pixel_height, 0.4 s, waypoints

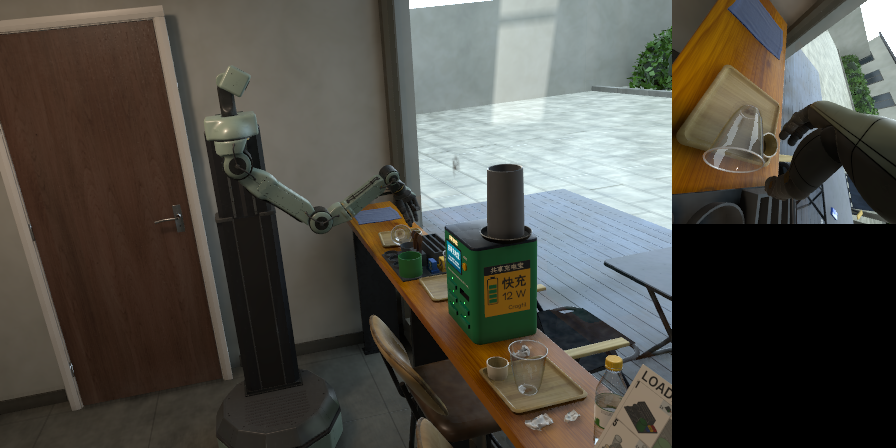R 253 766 2315, 30 94 -19, 30 9 95, 68, tips 20 13 149, 31 99 150, 8 100 150, -13 48 79. Base. Camera 881, -3 31 95, 99 11 0

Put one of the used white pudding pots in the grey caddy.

R411222097513476513501t500500500i499501500m500500500r500500500 B500500500
